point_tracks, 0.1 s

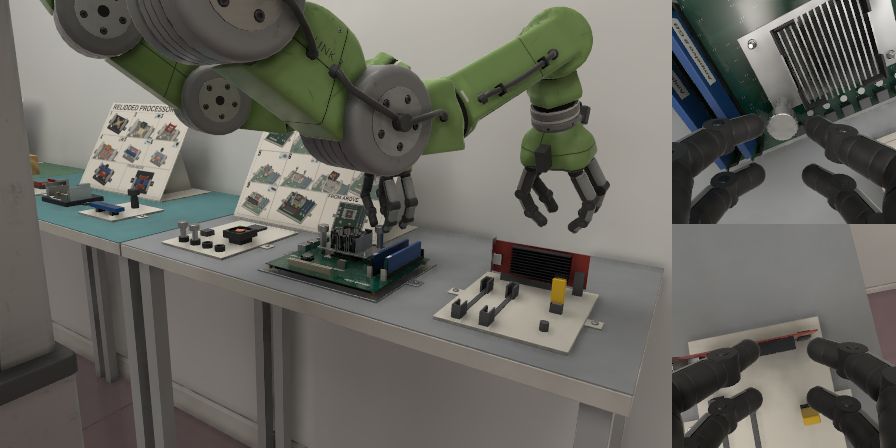R 336 -15 762, 29 80 52, 71 19 -68, 30, tips 18 -23 147, 18 23 147, -18 23 147, -18 -23 147. L 97 -6 952, 5 96 28, -47 -23 85, 25, tips 18 20 146, 18 -21 146, -18 -20 146, -18 21 146. Base. Camera 1192, 1 -97 -25
0: (556.1, 141.1, 0.699)
1: (545.0, 210.0, 0.779)
2: (578.7, 215.8, 0.745)
3: (0.018, -0.023, 0.147)
4: (0.018, 0.023, 0.147)
5: (-0.018, 0.023, 0.147)
6: (-0.018, -0.023, 0.147)
10: (385.8, 155.5, 0.918)
11: (380.5, 217.3, 0.971)
12: (394.0, 222.7, 0.933)
13: (0.018, 0.020, 0.146)
14: (0.018, -0.021, 0.146)
15: (-0.018, -0.020, 0.146)
16: (-0.018, 0.021, 0.146)
base: (0.000, 0.000, 0.000)

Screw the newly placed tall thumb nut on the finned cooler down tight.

0: (556.1, 141.1, 0.699)
1: (544.9, 210.0, 0.779)
2: (578.8, 215.8, 0.745)
3: (0.018, -0.023, 0.146)
4: (0.018, 0.024, 0.147)
5: (-0.018, 0.024, 0.147)
6: (-0.018, -0.024, 0.147)
10: (383.9, 155.8, 0.921)
11: (374.3, 218.1, 0.968)
12: (393.0, 221.1, 0.948)
13: (0.018, 0.016, 0.146)
14: (0.018, -0.017, 0.146)
15: (-0.018, -0.016, 0.146)
16: (-0.018, 0.016, 0.146)
